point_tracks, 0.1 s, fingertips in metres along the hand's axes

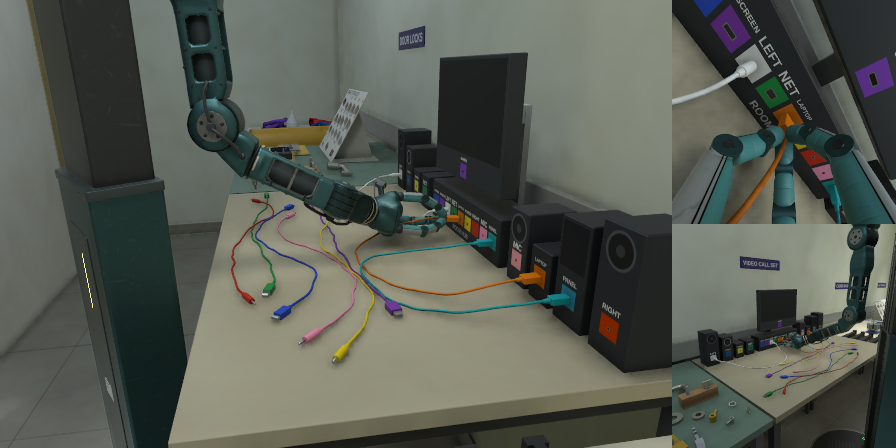R 219 -11 1049, 98 9 17, 19 -20 -96, 1, tips 0 -9 153, 9 5 153, -6 3 152. Base. Camera 1210, -3 -95 -30
0: (383.2, 212.4, 1.029)
1: (435.4, 219.0, 1.059)
2: (439.2, 216.9, 1.039)
3 thumb: (0.000, -0.009, 0.153)
4 index: (0.009, 0.005, 0.153)
5 middle: (-0.006, 0.003, 0.152)
base: (0.000, 0.000, 0.000)

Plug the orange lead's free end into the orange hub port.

0: (386.3, 212.7, 1.029)
1: (438.6, 219.2, 1.059)
2: (442.2, 217.2, 1.040)
3 thumb: (0.000, -0.005, 0.151)
4 index: (-0.003, -0.002, 0.146)
5 middle: (0.000, 0.000, 0.150)
